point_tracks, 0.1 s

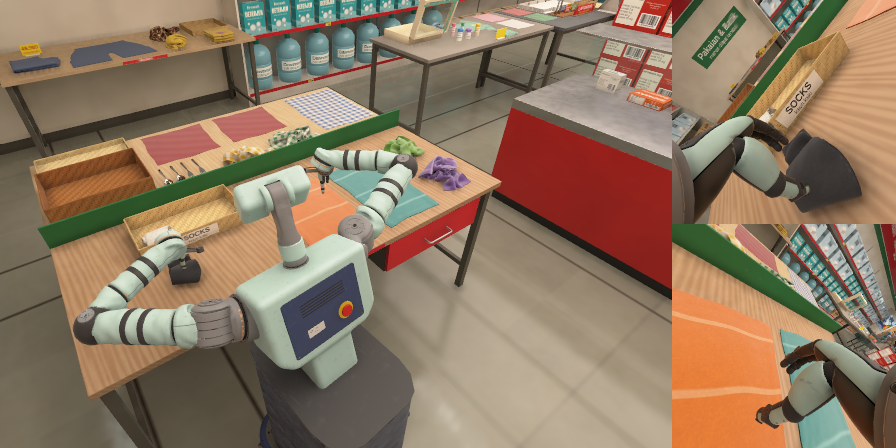R -48 -154 1609, 0 77 64, 9 -64 76, 59, tips 13 3 104, 18 75 106, 3 75 106. L -524 122 1372, -5 71 71, 43 65 -62, 54, tips 13 -6 105, 18 -72 106, 3 -73 105. Base. Camera 1814, 0 -77 -64
0: (322.4, 158.3, 1.532)
1: (321.8, 190.2, 1.579)
2: (324.2, 178.9, 1.639)
3: (0.013, 0.003, 0.104)
4: (0.018, 0.075, 0.106)
5: (0.003, 0.075, 0.106)
10: (172.5, 234.6, 1.287)
11: (183.1, 266.5, 1.349)
12: (178.8, 251.2, 1.395)
13: (0.013, -0.006, 0.105)
14: (0.018, -0.072, 0.106)
15: (0.003, -0.073, 0.105)
base: (0.000, 0.000, 0.000)

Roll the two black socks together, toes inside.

0: (322.4, 158.3, 1.532)
1: (321.8, 190.2, 1.578)
2: (324.2, 178.9, 1.639)
4: (0.018, 0.076, 0.106)
10: (173.3, 238.0, 1.283)
11: (183.5, 269.3, 1.348)
12: (180.0, 253.3, 1.393)
13: (0.013, -0.007, 0.105)
15: (0.003, -0.072, 0.106)
